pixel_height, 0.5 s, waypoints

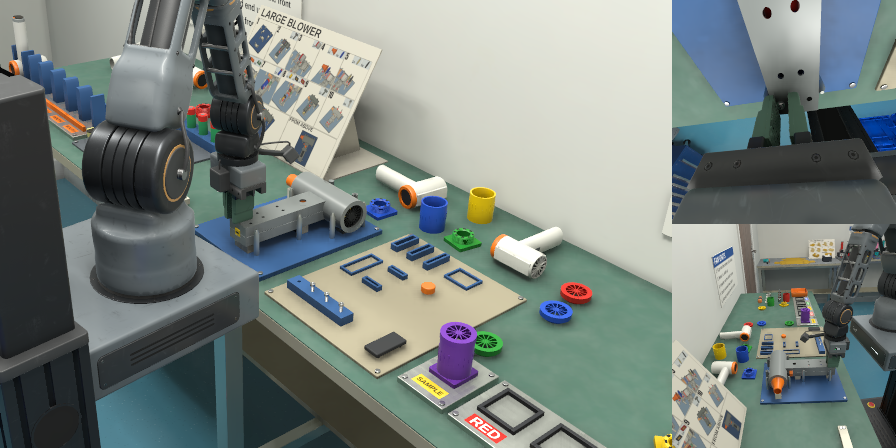R -143 714 1344, 0 100 0, 64 0 -77, 14. Base. Camera 787, 2 48 88, 100 -4 0

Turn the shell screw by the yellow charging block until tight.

R243207072499500500499 B500500498
